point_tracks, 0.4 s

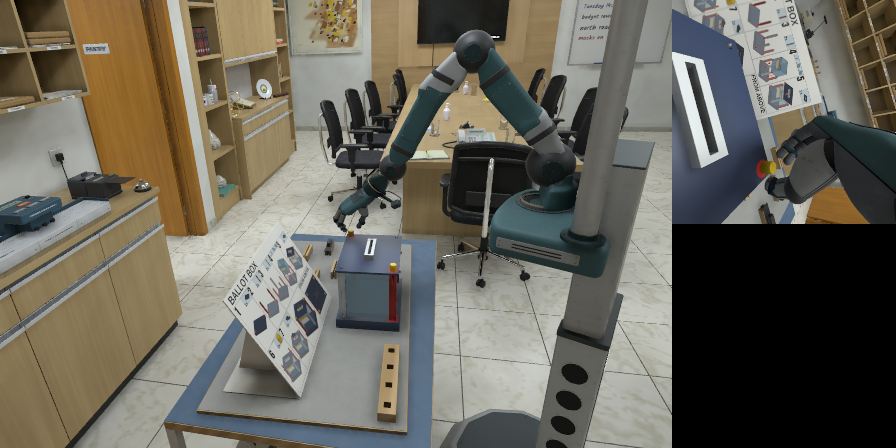R 48 7 1377, -2 67 74, -98 14 -15, 30, tips 15 24 124, 21 69 125, 4 70 125. Base. Camera 807, -4 -91 -41
0: (352.5, 197.4, 1.288)
1: (358.5, 224.1, 1.380)
2: (342.6, 226.3, 1.373)
3: (0.015, 0.024, 0.124)
4: (0.021, 0.069, 0.125)
5: (0.004, 0.070, 0.125)
base: (0.000, 0.000, 0.000)

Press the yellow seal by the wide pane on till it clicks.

0: (351.1, 193.4, 1.295)
1: (359.0, 223.6, 1.376)
2: (342.7, 224.6, 1.374)
